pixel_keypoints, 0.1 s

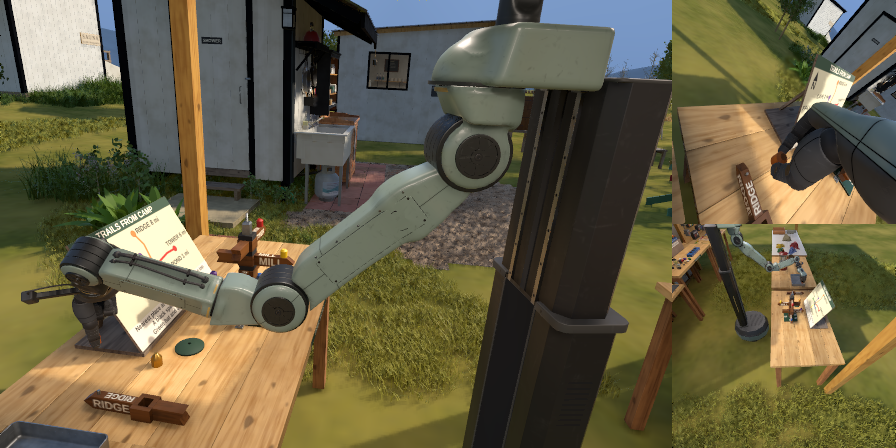R -521 240 912, -6 93 36, -47 -34 81, 7, tips 21 37 148, 22 72 150, 8 54 76, -14 52 67. Base. Camera 740, 5 -94 -33

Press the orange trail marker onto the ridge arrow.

R253602506261677509261669503t503517495i503484495m500499501r500500500 B500500500
